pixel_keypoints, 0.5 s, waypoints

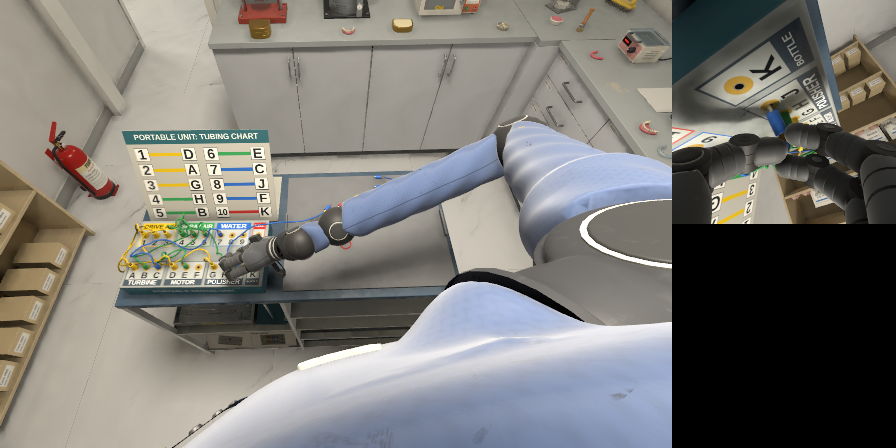R -292 100 885, -80 21 57, -41 50 -76, 0, tips 0 -9 158, 15 10 161, -15 3 159. Base. Head -25 58. Camera 906, 0 -52 -85

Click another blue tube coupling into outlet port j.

R425542502399549502395555502t500505497i500493496m500496499 B500500500 E501500
